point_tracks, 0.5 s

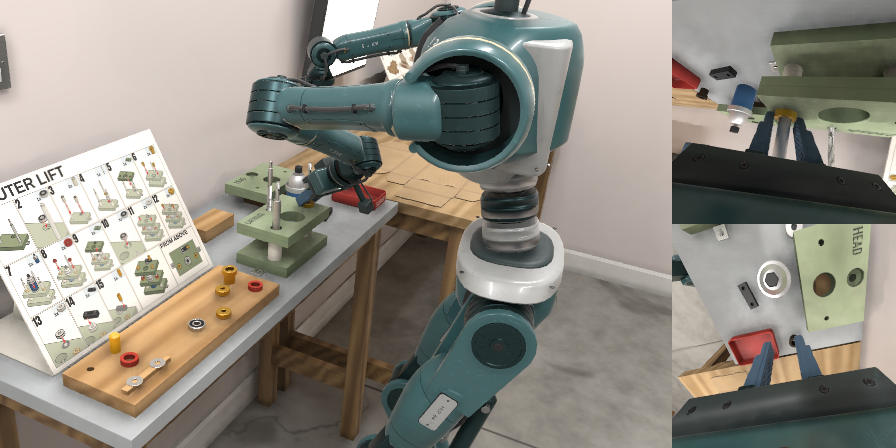R -47 -208 1714, -7 90 44, -90 -25 37, 30. L -60 -55 1518, -55 37 75, -72 24 -65, 28. Base. Camera 687, 7 -90 -43
0: (318.6, 88.6, 1.662)
1: (324.8, 139.2, 1.705)
2: (306.5, 135.0, 1.723)
10: (338.0, 173.8, 1.428)
11: (298.9, 199.7, 1.503)
12: (315.5, 194.9, 1.534)
base: (0.000, 0.000, 0.000)

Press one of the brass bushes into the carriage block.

0: (318.5, 88.7, 1.662)
1: (324.8, 139.3, 1.705)
2: (306.4, 135.0, 1.723)
10: (338.2, 174.3, 1.429)
11: (303.7, 198.6, 1.512)
12: (310.7, 196.6, 1.525)
